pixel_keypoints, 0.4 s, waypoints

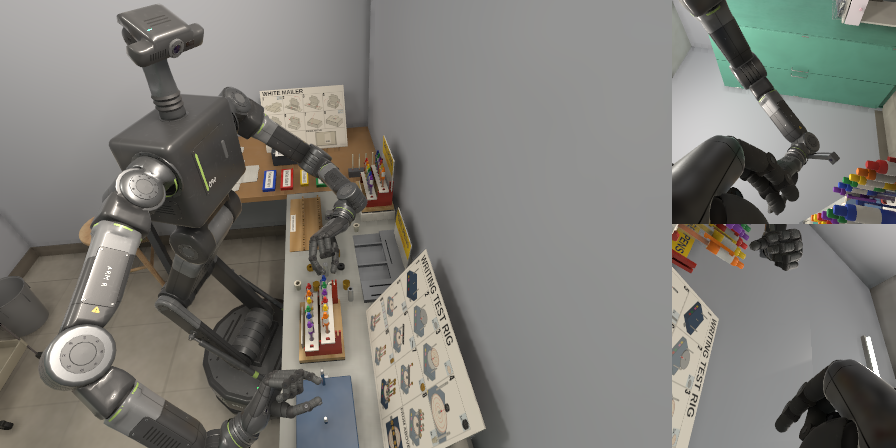R -41 324 679, 98 -12 -17, -5 -92 39, 9, tips 15 30 124, 16 64 125, 6 44 74, -10 41 66, -21 39 60. L -24 119 928, 12 98 -18, 83 0 56, 23, tips 15 -28 125, 24 -67 126, 6 -65 126, -10 -40 66, -21 -39 59. Base. Camera 928, -4 -74 -67

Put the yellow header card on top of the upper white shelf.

R420751500478762498478733502t500500500i499500500m500500500r500500500l500500500 L483496500495560497488560501t501487497i499508498m500507497r500500499l500500499 B500500500
